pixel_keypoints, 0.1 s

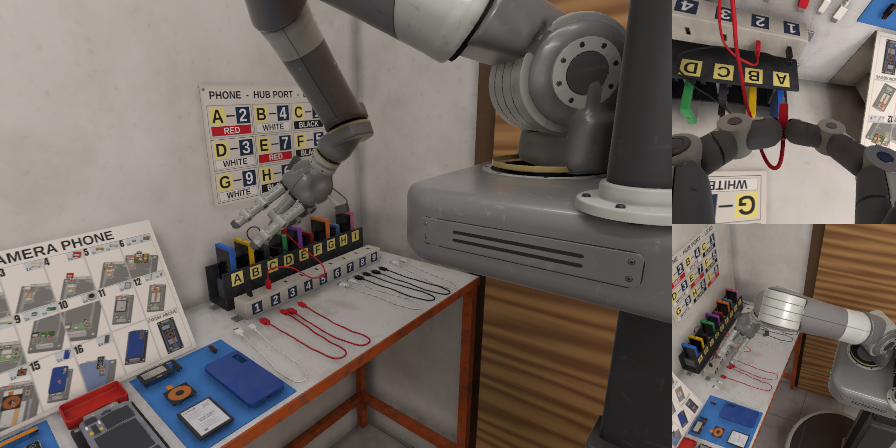R -121 5 938, -52 71 48, -52 18 -84, 1, tips 0 -14 157, 30 126 155, 0 11 160, -30 126 156. Base. Camera 1267, -4 -96 -27

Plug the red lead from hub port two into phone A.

R452436514431491516427493523t500512493i500500500m500479486r500500500 B500500500
